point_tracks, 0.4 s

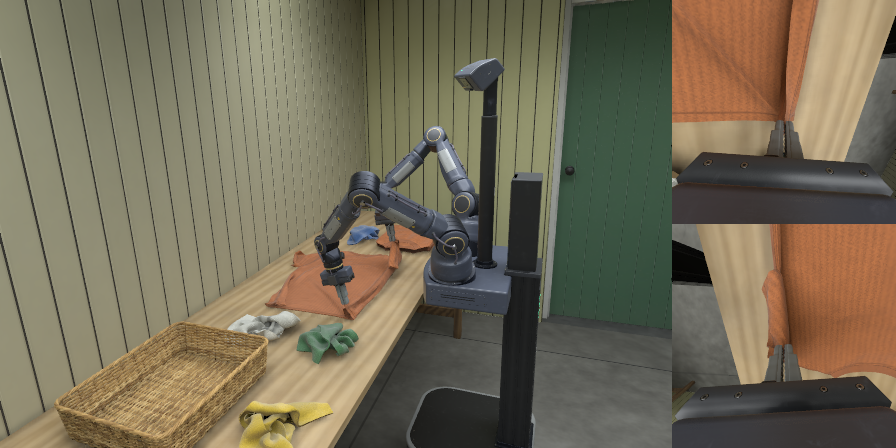R 251 65 2157, 20 96 20, -89 10 44, 2. L 31 275 1737, 29 94 17, 87 -18 -46, 2. Base. Camera 1612, -5 -96 -28
0: (386.3, 211.6, 2.133)
1: (393.5, 237.3, 2.152)
2: (388.8, 237.7, 2.162)
10: (334.2, 268.6, 1.716)
11: (346.5, 299.2, 1.731)
12: (341.1, 299.9, 1.742)
base: (0.000, 0.000, 0.000)

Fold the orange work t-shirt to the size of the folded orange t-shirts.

0: (369.7, 210.8, 2.164)
1: (378.5, 235.7, 2.180)
2: (374.0, 236.4, 2.190)
10: (323.9, 268.0, 1.733)
11: (338.9, 297.6, 1.742)
12: (334.1, 298.8, 1.752)
base: (0.000, 0.000, 0.001)
